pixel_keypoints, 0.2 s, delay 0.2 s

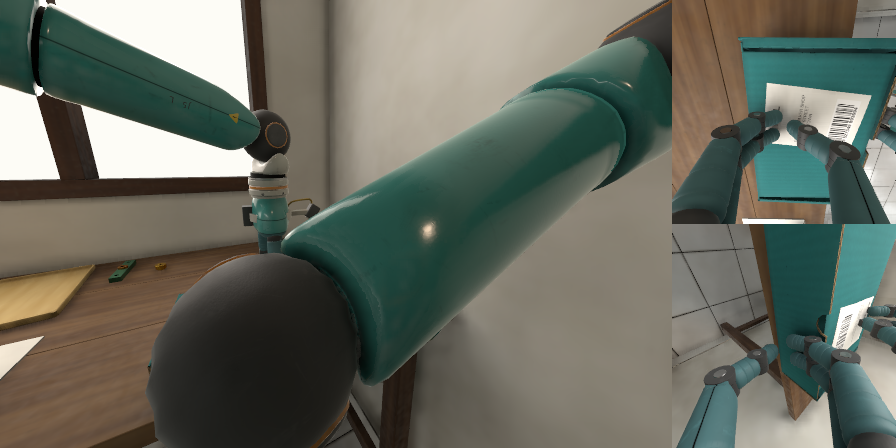R -53 174 285, -11 54 84, -28 -82 49, 10, tips 0 -15 146, 12 11 146, -12 14 147. L -108 96 395, -2 96 27, 37 26 -89, 6, tips 0 12 146, 12 -10 147, -12 -12 147. Base. Head -4 14. Camera 282, 0 -97 -24

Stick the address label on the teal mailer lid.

R448687609455701594451660587i500505502m500500500 L433490473438598466436585480t500503501i500500500m500502500
